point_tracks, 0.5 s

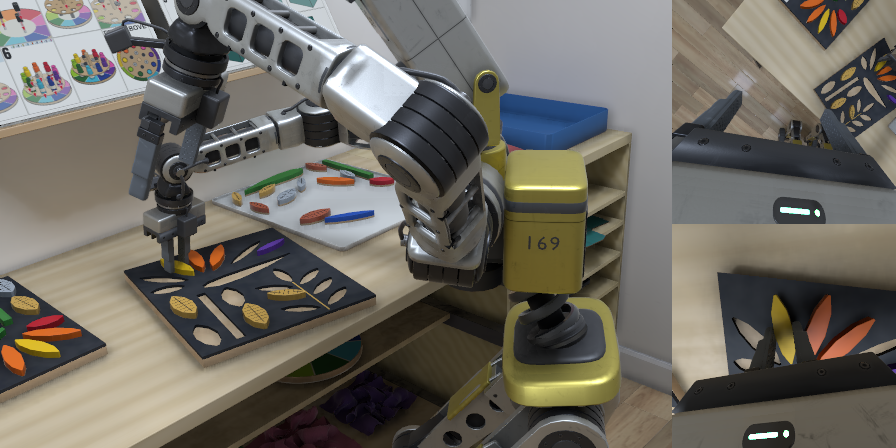R -306 74 1517, -7 87 48, 64 -33 70, 24. L -198 -64 920, -33 82 47, 28 -39 88, 110. Base. Camera 668, -7 -92 -38
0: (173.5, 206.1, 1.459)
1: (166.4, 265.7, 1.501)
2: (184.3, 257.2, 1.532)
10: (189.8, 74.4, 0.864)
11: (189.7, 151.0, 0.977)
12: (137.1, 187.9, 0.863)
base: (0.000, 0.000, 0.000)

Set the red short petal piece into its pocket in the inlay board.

0: (173.3, 204.2, 1.457)
1: (163.1, 265.4, 1.495)
2: (187.1, 254.1, 1.536)
10: (189.7, 74.4, 0.864)
11: (189.6, 151.0, 0.977)
12: (137.0, 187.8, 0.863)
